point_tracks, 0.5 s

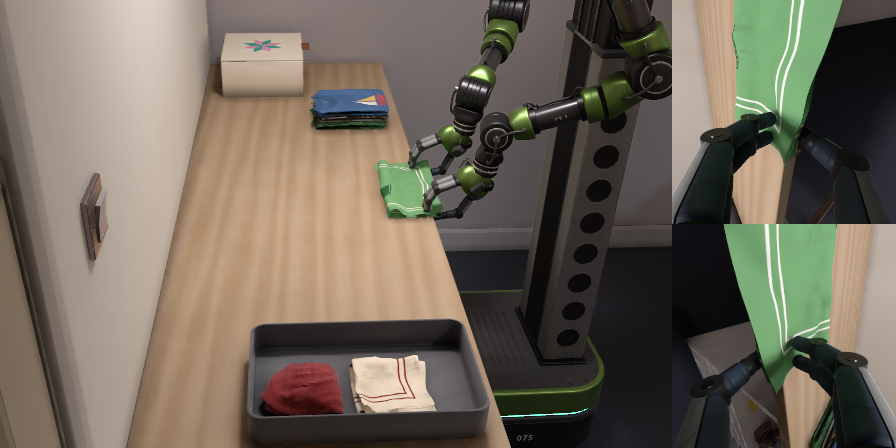R 213 -150 2036, -77 57 27, -63 -64 -44, 25, tips 0 -25 146, 12 17 147, -12 16 147. L 229 -32 1838, -77 57 28, 63 64 44, 19, tips 0 18 146, 12 -17 147, -12 -19 147. Base. Camera 914, 1 -86 -51
0: (454.6, 137.9, 2.003)
1: (422.0, 171.3, 2.045)
2: (412.0, 159.7, 2.026)
3: (0.000, -0.025, 0.146)
4: (0.012, 0.017, 0.147)
5: (-0.012, 0.016, 0.147)
10: (474.5, 179.3, 1.804)
11: (437.1, 214.5, 1.846)
12: (427.7, 203.8, 1.829)
13: (0.000, 0.018, 0.146)
14: (0.012, -0.017, 0.147)
15: (-0.012, -0.019, 0.147)
base: (0.000, 0.000, 0.000)

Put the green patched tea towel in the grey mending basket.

0: (456.8, 135.9, 2.001)
1: (423.0, 168.2, 2.041)
2: (415.3, 159.2, 2.026)
4: (0.012, 0.006, 0.147)
5: (-0.012, 0.006, 0.147)
10: (477.3, 177.2, 1.801)
11: (438.5, 211.0, 1.841)
12: (431.7, 203.2, 1.829)
13: (0.000, 0.017, 0.146)
14: (0.012, -0.006, 0.147)
15: (-0.012, -0.009, 0.147)
